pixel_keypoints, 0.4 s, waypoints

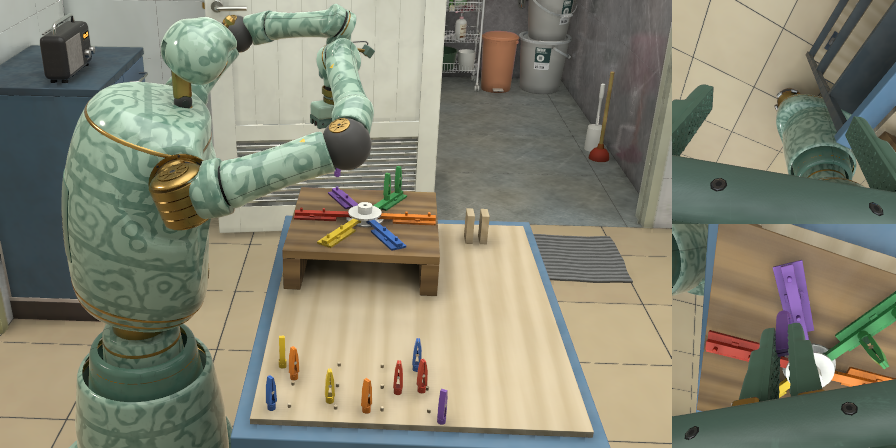R 4 -151 1771, -1 90 43, 90 -18 39, 9. L 2 -298 2055, -1 90 45, 21 44 -87, 110. Base. Camera 864, 1 -90 -44

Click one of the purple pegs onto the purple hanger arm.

R501331520497409522505407519 L501254500506335499495312500 B500500500
